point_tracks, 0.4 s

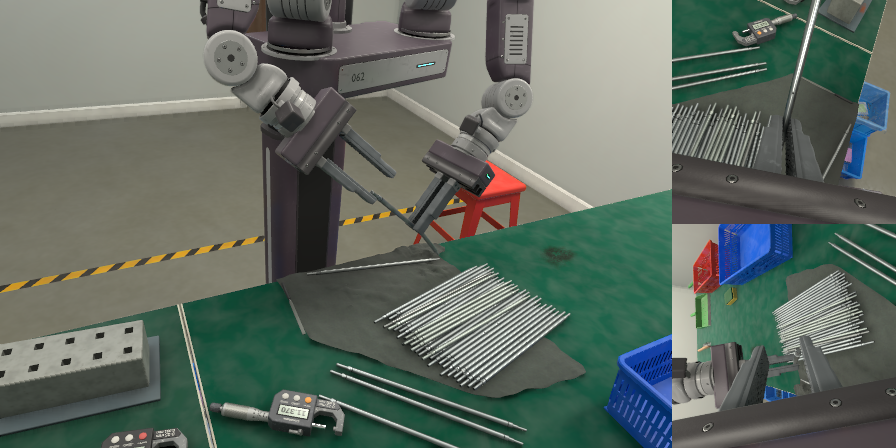R 60 -60 671, 74 56 37, -60 80 -2, 36. L 142 0 795, -58 82 5, -62 -48 62, 7. Camera 1358, 6 -83 -55
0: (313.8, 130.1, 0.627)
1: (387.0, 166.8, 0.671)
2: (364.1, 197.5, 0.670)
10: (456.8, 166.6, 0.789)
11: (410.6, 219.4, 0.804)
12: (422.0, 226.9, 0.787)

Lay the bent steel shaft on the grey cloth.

0: (302.0, 128.4, 0.622)
1: (364.5, 175.3, 0.684)
2: (336.8, 200.7, 0.683)
10: (443.2, 186.1, 0.797)
11: (403.7, 238.5, 0.841)
12: (410.8, 244.9, 0.829)
